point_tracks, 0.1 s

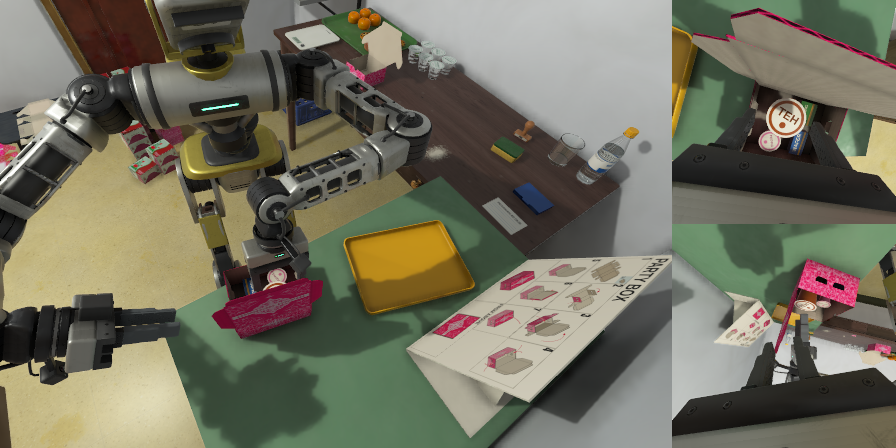R -260 153 510, 79 9 61, -55 -36 76, 27. L -112 123 662, -3 77 64, -90 26 -35, 77. Base. Camera 1570, 7 -56 -82
0: (68.8, 330.1, 0.437)
1: (170.3, 330.6, 0.492)
2: (165.4, 312.9, 0.528)
10: (273.8, 240.1, 0.585)
11: (255.7, 291.8, 0.645)
12: (301.8, 276.5, 0.678)
base: (0.000, 0.000, 0.000)

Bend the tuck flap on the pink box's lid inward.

0: (68.7, 330.0, 0.436)
1: (170.3, 330.6, 0.492)
2: (165.4, 312.9, 0.527)
10: (286.3, 232.6, 0.581)
11: (262.1, 284.0, 0.637)
12: (304.9, 268.3, 0.681)
